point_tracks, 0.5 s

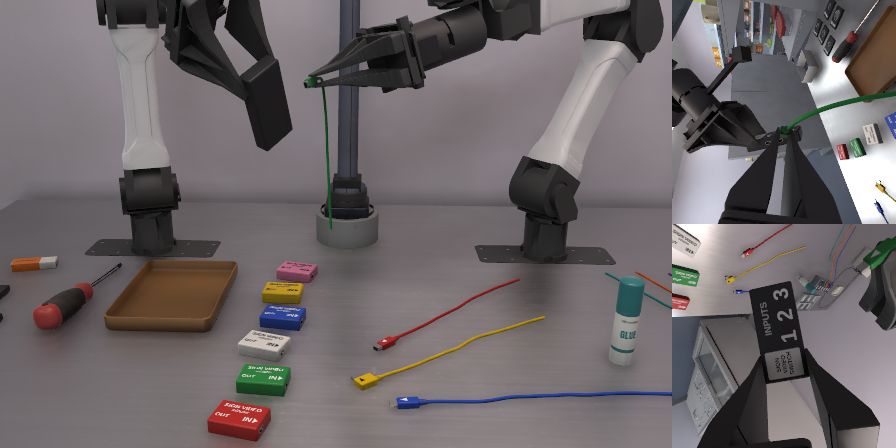R -84 -150 717, 75 66 -6, 61 -65 45, 43. L -19 -173 828, -87 38 -32, 28 90 32, 10. Camera 396, 0 -94 -33
0: (168.3, 2.4, 0.724)
1: (232.6, 94.7, 0.702)
2: (273.5, 60.8, 0.731)
10: (403.6, 46.9, 0.866)
11: (322.8, 89.5, 0.833)
12: (315.5, 65.2, 0.823)

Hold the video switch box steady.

0: (184.0, -25.9, 0.756)
1: (264.2, 38.9, 0.727)
2: (286.6, 25.3, 0.769)
10: (418.3, 18.7, 0.850)
11: (327.1, 39.8, 0.819)
12: (326.2, 22.5, 0.809)
